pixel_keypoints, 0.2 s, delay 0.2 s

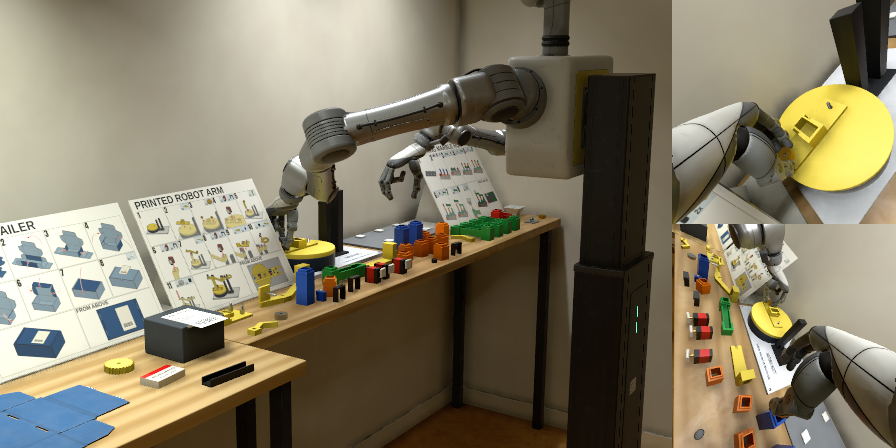R 189 -85 2525, 0 98 20, -99 3 -11, 53, tips 13 16 134, 26 85 136, 7 85 136, -11 44 71. L -140 54 2383, 0 98 18, 57 14 -81, 17, tips 16 -36 133, 26 -68 135, 6 -71 135, -11 -45 61. Base. Camera 604, 0 -98 -20

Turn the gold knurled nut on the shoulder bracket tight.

R565392501579454501551455500t500500500i500501500m500501500r500500499 L447462500450530498445525503t500501500i500499500m500499500r500500501 B500500500
